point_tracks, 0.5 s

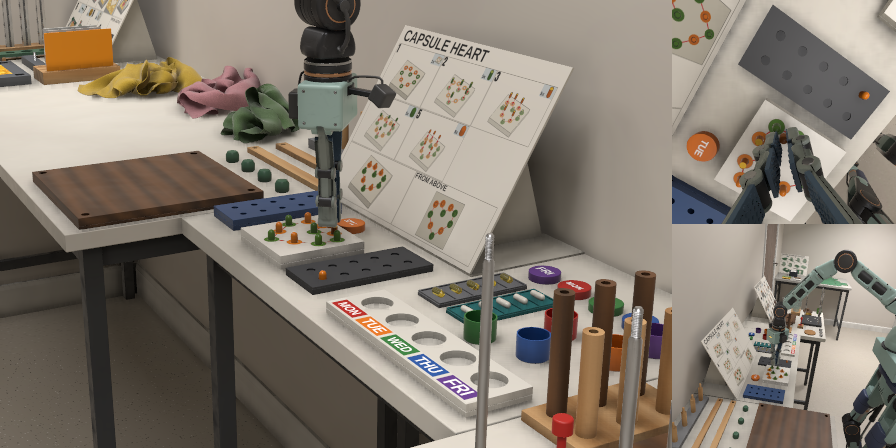R -9 -19 1531, 1 95 31, -23 31 -92, 9. Base. Camera 535, 0 -95 -32
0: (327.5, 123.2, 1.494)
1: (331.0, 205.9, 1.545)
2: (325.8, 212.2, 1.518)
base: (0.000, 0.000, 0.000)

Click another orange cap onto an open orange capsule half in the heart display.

0: (318.6, 114.8, 1.554)
1: (322.0, 195.3, 1.602)
2: (317.7, 199.4, 1.584)
